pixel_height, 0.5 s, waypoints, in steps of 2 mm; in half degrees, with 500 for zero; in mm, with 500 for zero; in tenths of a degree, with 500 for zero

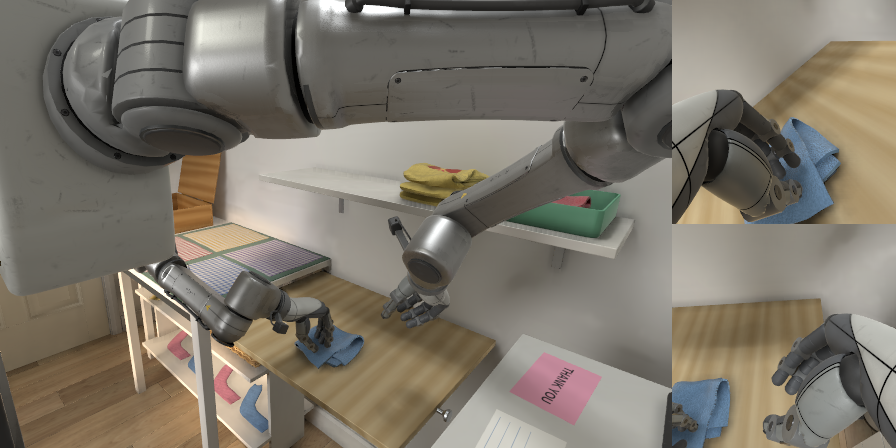R 124 369 657, -50 78 37, 80 25 55, 30, tips 15 28 134, 25 74 135, 6 74 135, -11 74 131. L -27 522 776, 21 96 16, -75 26 -61, 11, tips 16 -37 133, 26 -66 137, 6 -63 135, -11 -65 131. Base. Camera 1299, 1 29 96, 100 -2 0

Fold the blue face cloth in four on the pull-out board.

R395310465500500500499t500500500m500501500r500501500 L316351377500499500521t499511501i498492499m500489500r500491500 B500500500
